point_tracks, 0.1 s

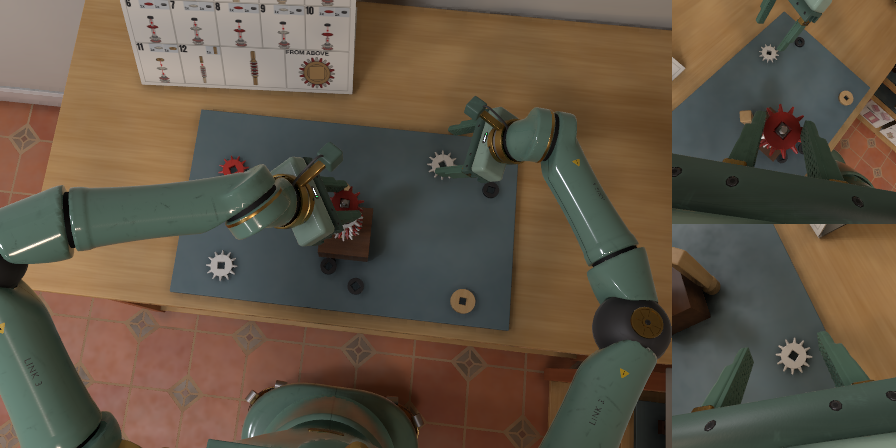R 199 -127 1064, -52 -1 86, 32 -93 19, 70. L 13 -33 890, 54 -3 84, 40 89 -22, 39. Base. Camera 1125, -2 -22 -98
0: (500.9, 142.6, 0.961)
1: (441.9, 173.5, 1.056)
2: (456.5, 126.7, 1.072)
10: (294.2, 200.5, 0.790)
11: (351.7, 218.2, 0.884)
12: (335.6, 182.6, 0.897)
base: (0.000, 0.000, 0.000)

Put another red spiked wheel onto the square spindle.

10: (294.6, 200.7, 0.793)
11: (350.4, 215.3, 0.888)
12: (337.0, 185.8, 0.899)
